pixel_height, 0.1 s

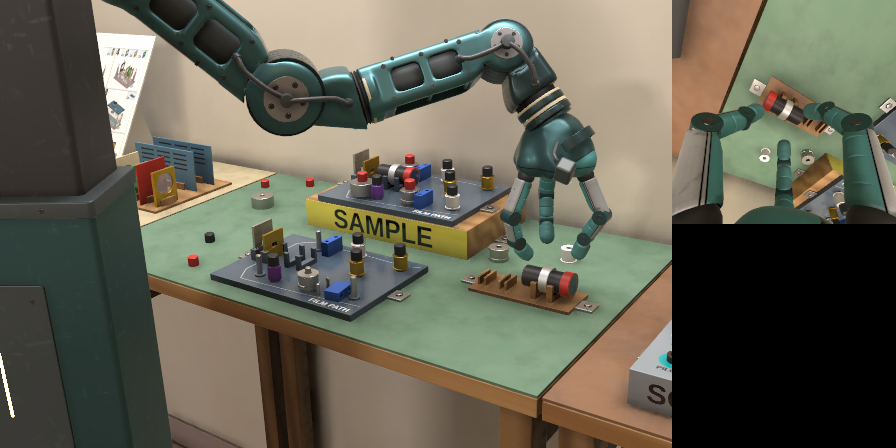R 244 401 979, -1 100 0, -80 -1 59, 54, tips 0 -35 152, 31 18 153, -30 17 152. Base. Camera 480, -2 35 94, 100 6 0

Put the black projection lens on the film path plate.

R558250069500503499499t500500500i501501499m500500500 B500500500
